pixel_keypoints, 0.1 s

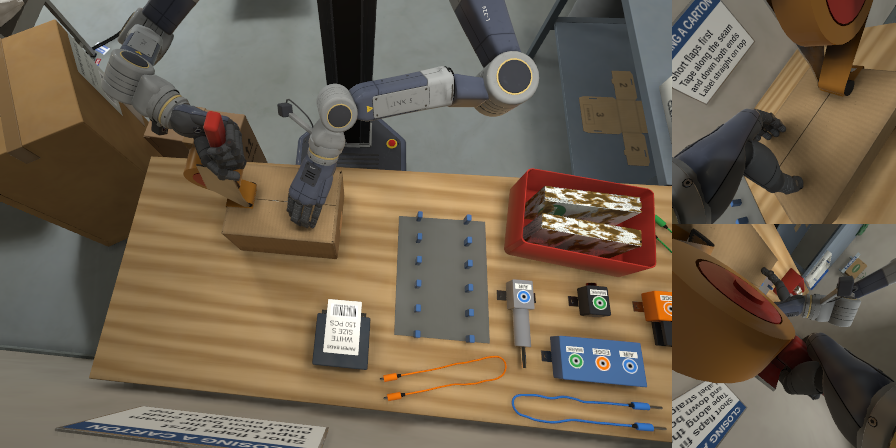R -181 -74 636, 32 93 -18, 90 -24 36, 0, tips 23 60 109, 21 41 78, 5 33 75, -8 28 73, -18 28 75. L -60 -52 828, 5 33 94, 52 -82 25, 75, tips 15 -2 124, 21 -92 125, 4 -92 125, -12 -94 122, -27 -95 107. Base. Camera 926, -5 -32 -94

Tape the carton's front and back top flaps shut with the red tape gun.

R380345504392438504404434504t505517487i499496494m500501495r500500496l502499496 L465429503484437503461492502t500501500i500500500m500499501r500500500l499500500 B500500500
